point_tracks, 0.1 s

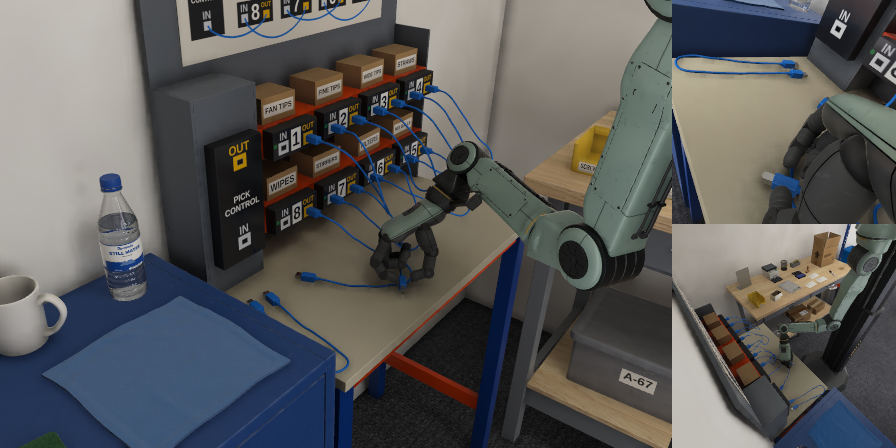R 131 113 1245, -1 98 21, -100 -1 -3, 12, tips 22 34 129, 24 78 131, 8 52 89, -14 48 79. Base. Camera 714, 2 -88 -48
0: (404.2, 220.6, 1.220)
1: (410.1, 280.7, 1.246)
2: (393.9, 280.6, 1.245)
3: (0.022, 0.034, 0.129)
4: (0.024, 0.078, 0.131)
5: (0.008, 0.052, 0.089)
6: (-0.014, 0.048, 0.079)
base: (0.000, 0.000, 0.000)

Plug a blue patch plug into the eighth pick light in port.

0: (402.8, 227.6, 1.221)
1: (408.6, 286.5, 1.251)
2: (392.4, 286.6, 1.250)
3: (0.022, 0.034, 0.128)
6: (-0.014, 0.049, 0.079)
